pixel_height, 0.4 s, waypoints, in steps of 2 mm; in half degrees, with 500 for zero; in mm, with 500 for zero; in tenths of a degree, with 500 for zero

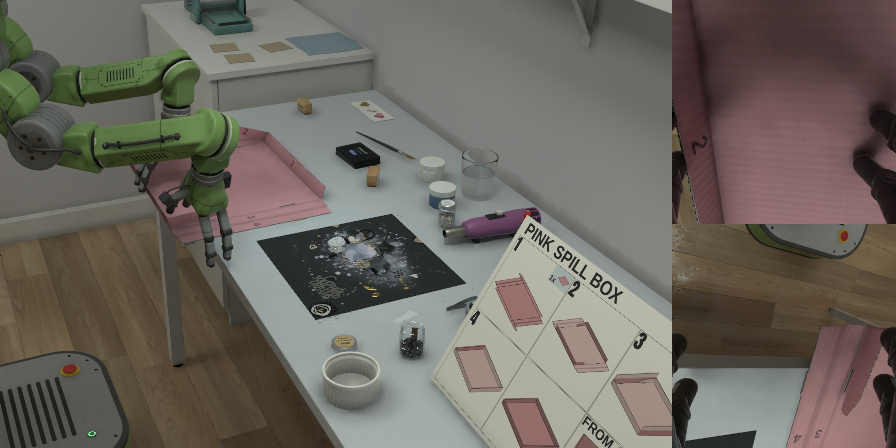R -254 842 1526, -19 93 32, -59 -37 72, 126, tips 18 -74 147, 18 74 147, -18 74 146, -18 -74 146. L -347 881 1822, -9 100 -4, 90 10 42, 126, tips 19 65 145, 18 -78 145, -18 -77 145, -18 60 145. Base. Camera 1651, 1 48 88, 100 -1 0

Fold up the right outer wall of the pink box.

R196245394503526508499t500500500i500500500m500500501r500500500 L172184380498500505483t500489501i500504502m500504502r500490502
